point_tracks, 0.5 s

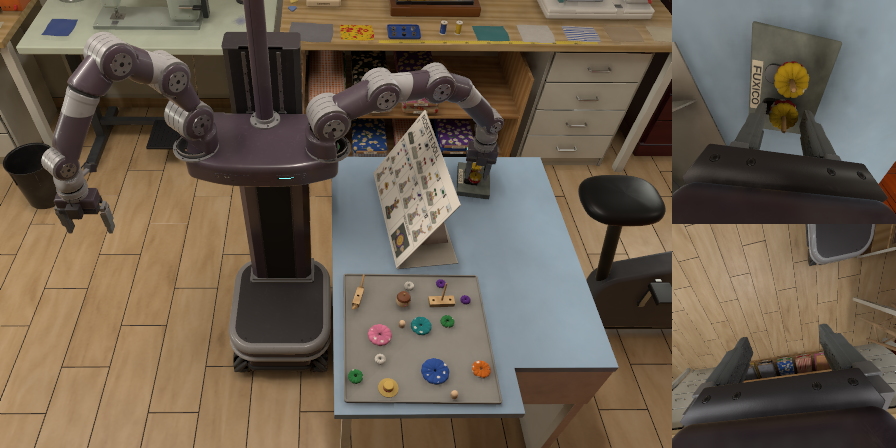R -641 7 1483, -1 66 75, 100 0 2, 94. L 472 -166 1909, -1 67 74, 99 13 -10, 48. Base. Camera 1374, 1 -66 -75
0: (74.5, 193.6, 1.393)
1: (67.7, 225.7, 1.482)
2: (111.6, 225.8, 1.484)
10: (482.6, 146.0, 1.820)
11: (485.5, 174.8, 1.905)
12: (465.0, 172.3, 1.912)
base: (0.000, 0.000, 0.000)

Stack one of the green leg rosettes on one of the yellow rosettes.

0: (74.5, 193.6, 1.393)
1: (67.7, 225.7, 1.482)
2: (111.6, 225.7, 1.484)
10: (485.2, 135.0, 1.764)
11: (488.5, 165.2, 1.849)
12: (467.4, 162.3, 1.858)
